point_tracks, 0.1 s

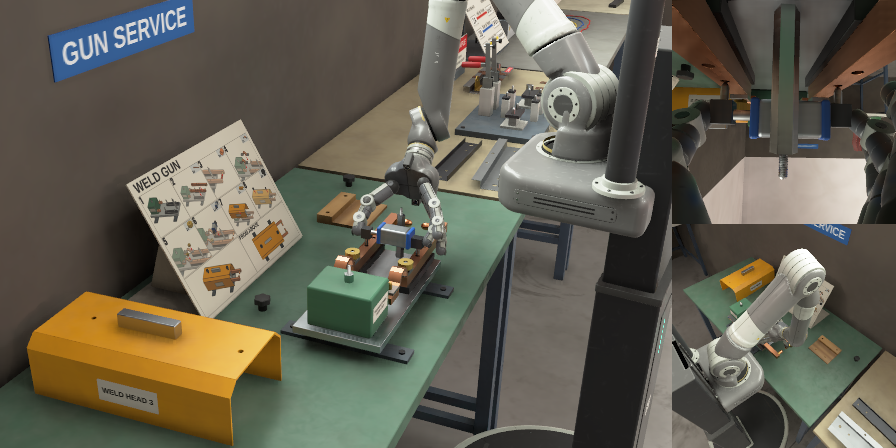R 119 15 1691, -30 84 -46, 93 15 -35, 123, tips 0 -76 176, 30 94 176, 0 70 179, -30 95 176. Base. Camera 851, 0 -91 -42
0: (409.6, 182.1, 1.746)
1: (360.6, 225.3, 1.716)
2: (428.3, 236.0, 1.666)
3: (0.000, -0.076, 0.176)
4: (0.030, 0.094, 0.176)
5: (0.000, 0.070, 0.179)
6: (-0.030, 0.095, 0.176)
base: (0.000, 0.000, 0.000)

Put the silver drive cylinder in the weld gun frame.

0: (409.8, 184.5, 1.749)
1: (364.2, 228.2, 1.716)
2: (424.8, 237.9, 1.671)
3: (0.000, -0.052, 0.179)
5: (0.000, 0.034, 0.178)
6: (-0.030, 0.094, 0.176)
